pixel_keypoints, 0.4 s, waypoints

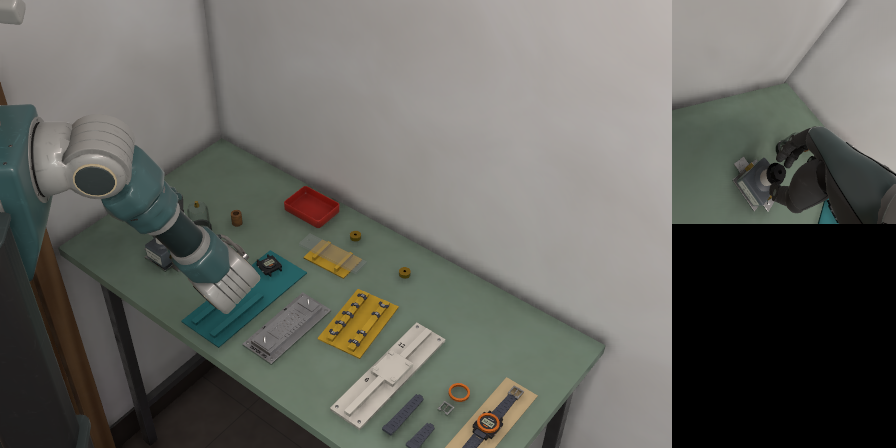R -378 2 1985, 1 73 68, 35 -64 68, 29, tips 15 25 125, 24 69 126, 6 68 125, -10 41 64, -22 40 58. Base. Camera 2241, -2 -73 -68

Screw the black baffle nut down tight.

R316436501327507503320490499t500500500i500500500m500500500r500499501l501500502 B500500500
